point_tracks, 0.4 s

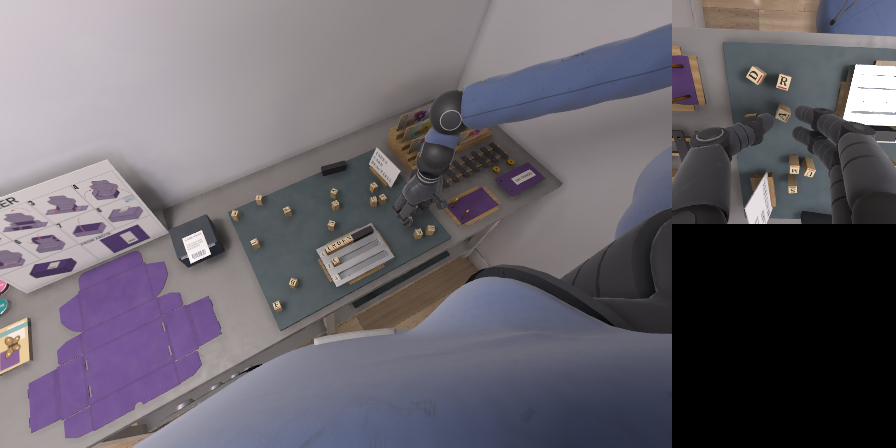R 234 -34 941, 1 49 87, -89 40 -22, 24, tips 0 -24 177, 15 22 178, -15 22 179. Head -19 60. Camera 897, 0 -49 -87
0: (421.2, 188.9, 0.836)
1: (417.7, 209.2, 0.945)
2: (405.8, 214.8, 0.936)
3: (0.000, -0.024, 0.177)
4: (0.015, 0.022, 0.178)
5: (-0.015, 0.022, 0.179)
head: (-0.331, 1.055)

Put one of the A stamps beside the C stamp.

0: (421.2, 189.1, 0.839)
1: (418.0, 209.2, 0.948)
2: (405.9, 214.7, 0.939)
3: (0.000, -0.024, 0.176)
5: (-0.015, 0.022, 0.178)
head: (-0.331, 1.052)
